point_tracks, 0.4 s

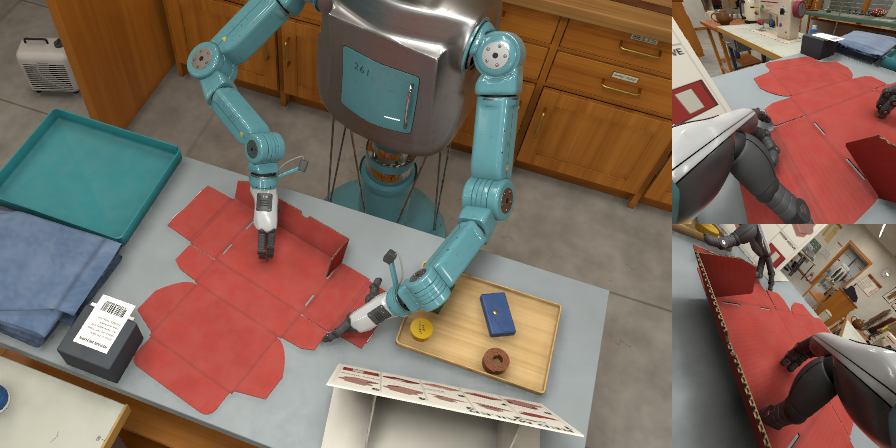R -153 34 1578, -3 59 81, -6 81 -59, 69, tips 14 5 124, 21 89 125, 4 89 125. L 31 184 1483, -36 -3 93, 67 -71 23, 96, tips 15 36 106, 16 -134 103, 5 -46 98. Base. Camera 1337, 3 -57 -82
0: (266.6, 206.2, 1.481)
1: (271.3, 222.3, 1.604)
2: (266.8, 253.6, 1.552)
3: (0.014, 0.005, 0.124)
4: (0.021, 0.089, 0.125)
5: (0.004, 0.089, 0.125)
10: (371.4, 315.8, 1.371)
11: (366.6, 287.9, 1.497)
12: (331.3, 326.9, 1.470)
13: (0.015, 0.036, 0.106)
14: (0.016, -0.134, 0.103)
15: (0.005, -0.046, 0.098)
base: (0.000, 0.000, 0.000)

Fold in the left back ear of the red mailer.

0: (266.7, 207.8, 1.492)
1: (271.2, 224.8, 1.614)
2: (266.7, 254.9, 1.562)
3: (0.017, 0.007, 0.124)
5: (0.004, 0.088, 0.125)
10: (375.0, 311.3, 1.373)
11: (361.1, 280.7, 1.494)
12: (325.7, 318.6, 1.456)
13: (0.014, 0.036, 0.106)
14: (0.021, -0.130, 0.107)
15: (0.005, -0.037, 0.082)
